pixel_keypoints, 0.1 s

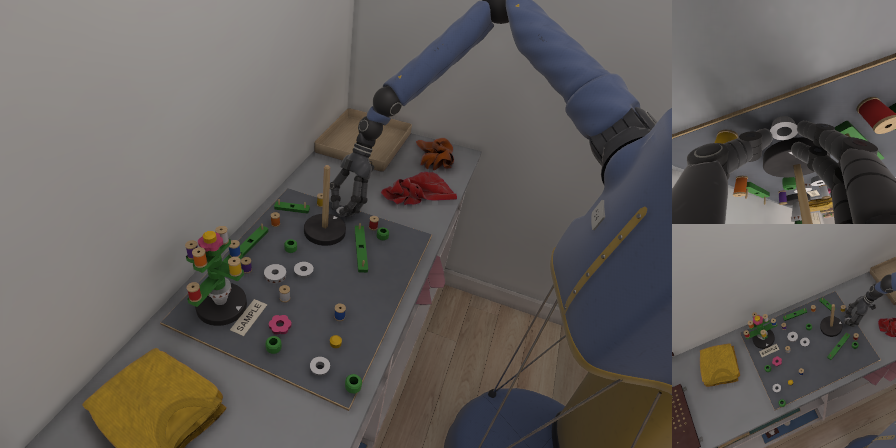R 19 -56 1532, -33 92 23, 67 40 -63, 28, tips 0 -27 177, 15 26 179, -15 21 178. Base. Camera 987, 4 -76 -65

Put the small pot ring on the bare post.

R518420500501470497508476503t500505497i500495497m500501499
